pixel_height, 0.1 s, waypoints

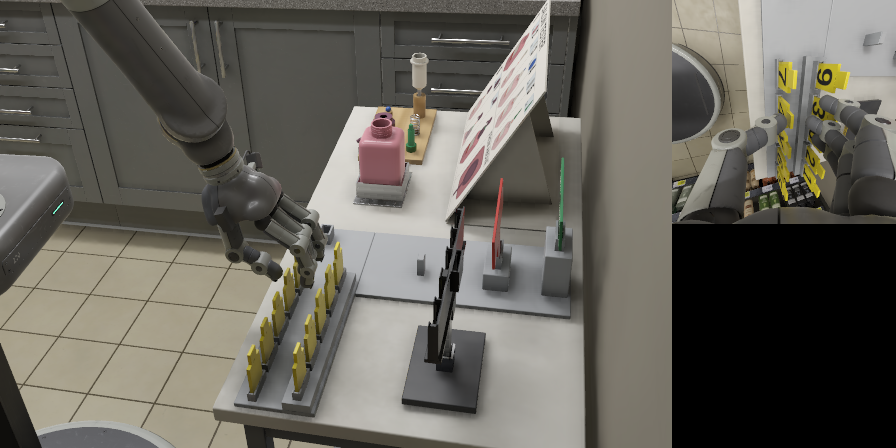R -133 747 974, 32 95 -3, 92 -32 -24, 26, tips 0 -8 174, 30 54 178, 0 41 178, -30 54 178. Base. Camera 835, -3 57 82, 100 6 0

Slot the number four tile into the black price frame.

R277271081500500500499t500500500i500501500m500500500r500500500 B500500500
